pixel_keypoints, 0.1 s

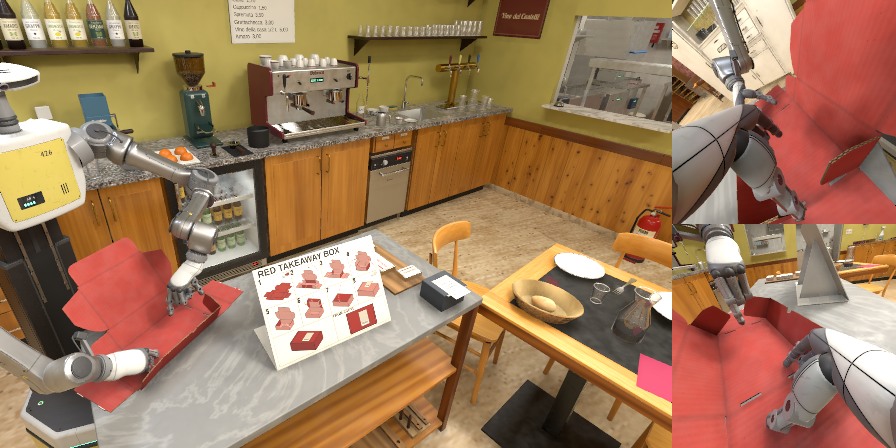R -573 394 1117, -26 37 89, 94 -9 31, 50, tips 11 3 134, 18 93 136, 7 47 79, -11 44 70. L -493 254 1254, -2 86 50, 50 -43 75, 72, tips 9 11 133, 16 -108 135, 7 -47 80, -11 -44 71. Base. Camera 1723, 3 -87 -49

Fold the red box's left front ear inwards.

R295699504289707502319698505t500502500i498504500m500500500r500500500 L338583484354615486330644475t500499500i500496499m500500500r500500500 B500500500
